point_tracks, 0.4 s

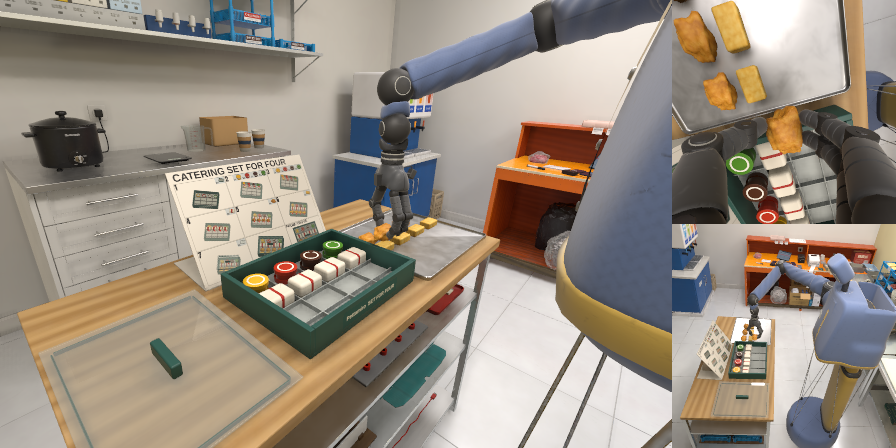R 142 7 947, -2 93 36, 48 33 -81, 42, tips 0 -33 176, 15 28 178, -15 34 178. Base. Camera 471, 3 -93 -37
0: (389.5, 183.4, 0.903)
1: (379.7, 221.8, 0.972)
2: (393.1, 229.2, 0.922)
3: (0.000, -0.033, 0.176)
4: (0.015, 0.028, 0.178)
5: (-0.015, 0.034, 0.178)
base: (0.000, 0.000, 0.000)

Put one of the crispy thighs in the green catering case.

0: (381.4, 193.4, 0.847)
1: (373.3, 234.7, 0.908)
2: (383.9, 241.0, 0.870)
3: (0.000, -0.023, 0.174)
4: (0.015, 0.022, 0.176)
5: (-0.015, 0.026, 0.176)
